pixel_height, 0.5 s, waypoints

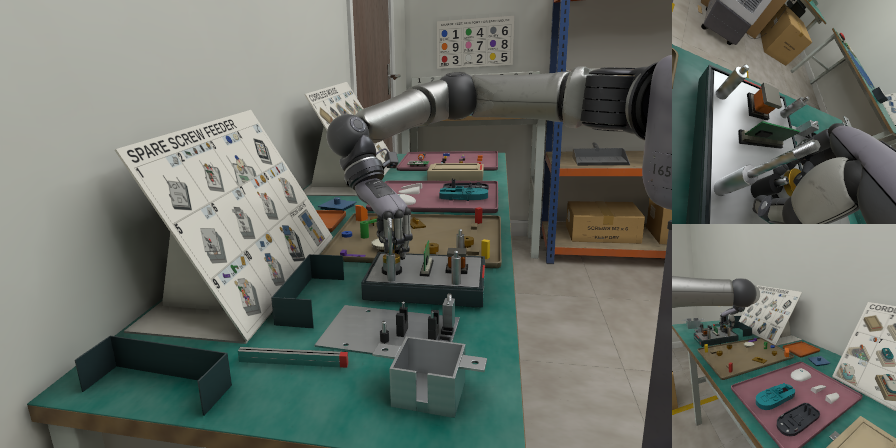R 75 311 827, 3 100 -2, 50 -3 -87, 13, tips 12 21 105, 13 57 105, 5 36 61, -8 34 55. Base. Camera 369, -2 30 95, 100 6 0

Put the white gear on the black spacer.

R392203131501500500517t500485500i499515500m500500500r500500500 B500500500
